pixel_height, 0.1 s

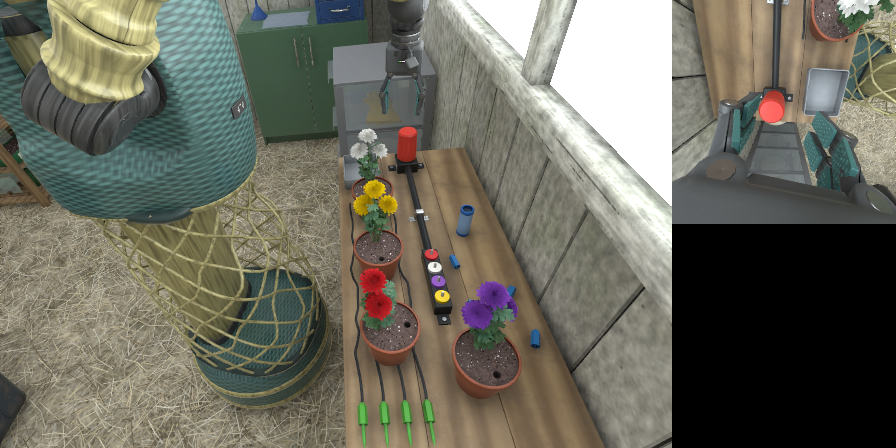R 126 447 863, -1 100 0, -98 -1 22, 69. Camera 657, -6 70 71, 100 9 0

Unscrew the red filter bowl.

R403112176501490499500
